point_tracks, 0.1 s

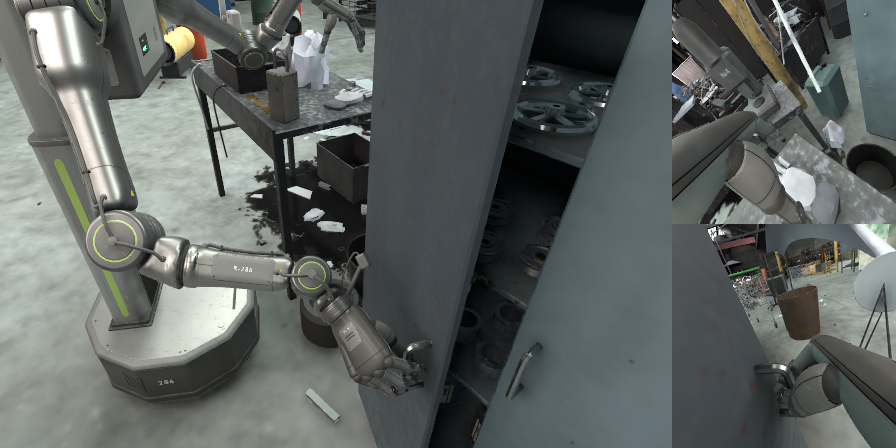R 143 256 736, 76 48 44, 11 58 -81, 0, tips 16 53 146, 24 61 150, 4 60 148, -15 71 144, -33 60 130. L 19 -612 1420, 0 81 58, -99 9 -12, 114, tips 18 13 147, 25 -124 148, 5 -125 149, -15 -125 145, -33 -123 122. Camera 1347, 0 -81 -58
0: (365.7, 341.6, 0.683)
1: (412.6, 360.2, 0.744)
2: (415.5, 369.7, 0.728)
3: (0.016, 0.053, 0.146)
4: (0.024, 0.061, 0.150)
5: (0.004, 0.060, 0.148)
6: (-0.015, 0.071, 0.144)
7: (-0.033, 0.060, 0.130)
10: (340.7, 9.0, 1.350)
11: (321.4, 48.2, 1.412)
12: (359.4, 46.7, 1.429)
13: (0.018, 0.013, 0.147)
14: (0.025, -0.124, 0.148)
15: (0.005, -0.125, 0.149)
16: (-0.015, -0.125, 0.145)
17: (-0.033, -0.123, 0.122)

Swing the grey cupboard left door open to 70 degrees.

0: (324.6, 339.5, 0.688)
1: (376.3, 363.0, 0.740)
2: (376.9, 372.8, 0.723)
3: (0.023, 0.086, 0.129)
4: (0.023, 0.040, 0.140)
5: (0.005, 0.052, 0.144)
6: (-0.015, 0.066, 0.143)
10: (340.6, 8.8, 1.349)
11: (321.3, 48.1, 1.411)
12: (359.3, 46.6, 1.428)
